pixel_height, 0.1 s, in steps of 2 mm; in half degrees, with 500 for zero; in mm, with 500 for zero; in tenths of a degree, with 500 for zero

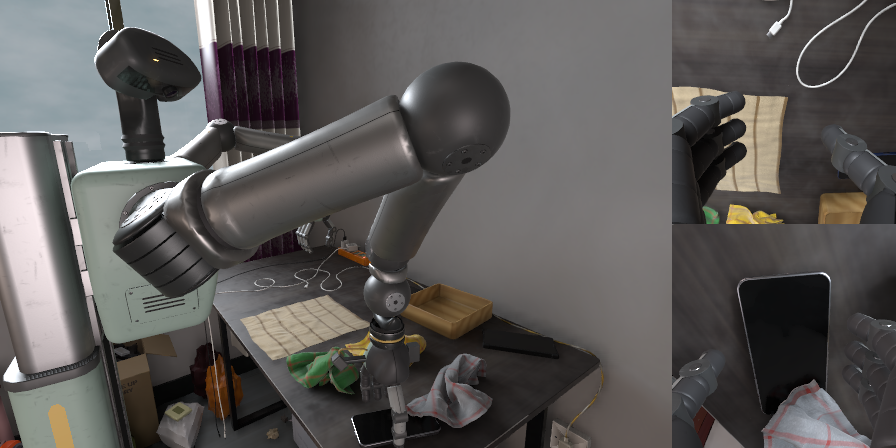R 73 489 564, 0 100 1, -20 -1 98, 96, tips 0 -58 145, 23 56 147, 0 56 147, -23 56 147. L -73 351 1176, 0 100 0, 86 0 52, 60, tips 0 39 145, 23 -38 147, 0 -38 147, -23 -38 147. Base. Camera 1255, -1 23 97, 100 4 0

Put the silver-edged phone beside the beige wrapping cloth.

R386413382500500500501t500500500i500500500m500500500r500500500 L317244452500500500501t500500500i500500499m500500499r500500499
